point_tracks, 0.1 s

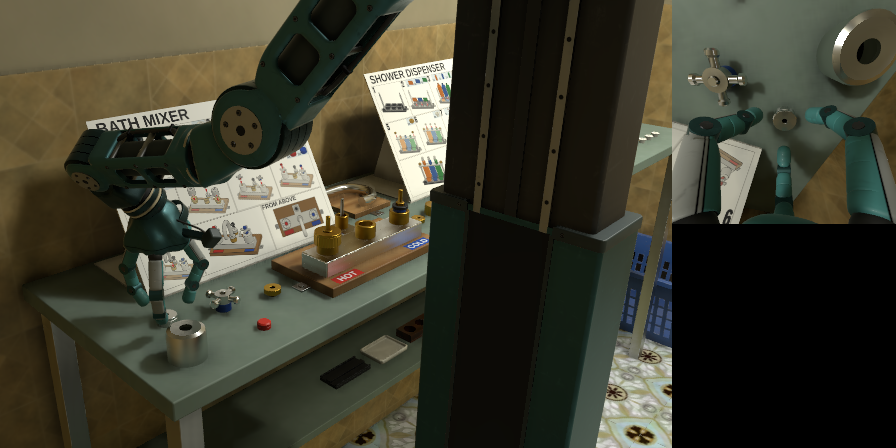R -255 116 1004, -1 92 38, -80 22 -56, 58, tips 0 -37 152, 32 19 152, -32 19 152. Base. Camera 526, 1 -92 -38
0: (156.0, 226.3, 0.958)
1: (187.4, 293.4, 1.026)
2: (138.2, 308.5, 0.982)
3: (0.000, -0.037, 0.152)
4: (0.032, 0.019, 0.152)
5: (-0.032, 0.019, 0.152)
base: (0.000, 0.000, 0.000)

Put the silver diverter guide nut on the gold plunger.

0: (156.2, 227.9, 0.959)
1: (184.9, 295.7, 1.024)
2: (141.3, 309.1, 0.986)
3: (0.000, -0.032, 0.152)
4: (0.028, 0.017, 0.152)
5: (-0.028, 0.017, 0.152)
